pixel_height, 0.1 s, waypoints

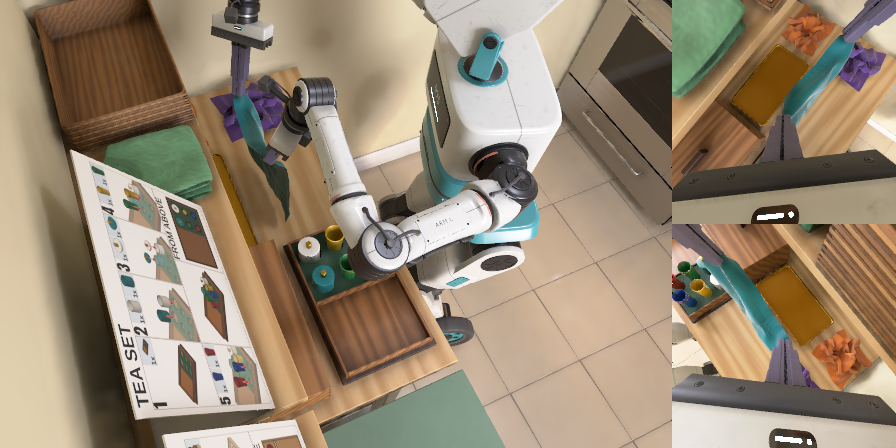R -207 952 902, -15 91 -39, -93 0 36, 1. L -119 951 706, -38 91 15, 36 0 93, 2. Base. Camera 1230, 2 87 49, 100 -3 0

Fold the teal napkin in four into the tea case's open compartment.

R237087281501500500499 L269155282500500501498 B500500500
